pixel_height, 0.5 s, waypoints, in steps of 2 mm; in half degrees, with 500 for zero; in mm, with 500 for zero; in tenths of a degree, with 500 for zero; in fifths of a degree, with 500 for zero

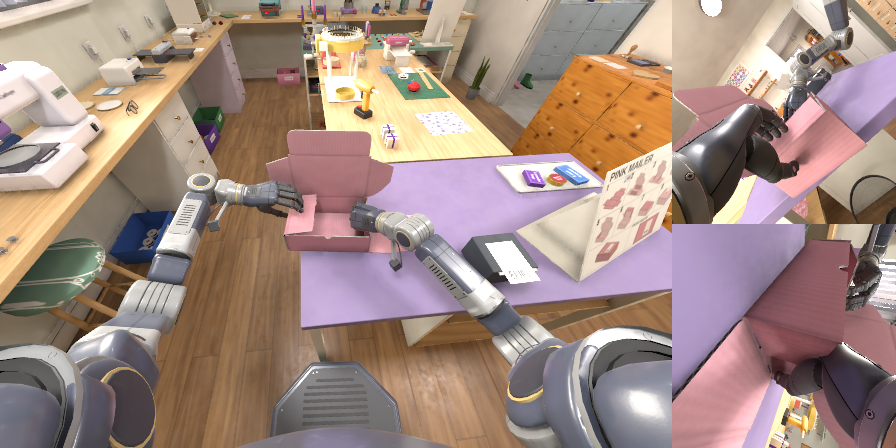R 89 552 470, 12 60 79, -99 6 11, 0, tips 15 37 124, 21 52 125, 4 50 125, -12 49 121, -27 49 109. L -131 497 443, 65 75 15, -76 63 14, 49, tips 15 -15 124, 21 -80 126, 4 -79 125, -13 -80 122, -28 -81 109. Base. Head -2 51. Camera 1375, 0 78 62, 100 0 0

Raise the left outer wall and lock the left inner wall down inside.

R362217408503499500500t501510497i500495498m500498499r500499500l500500500 L294213432500491542499t500500500i500503499m500500500r500499500l500500500 B500500500
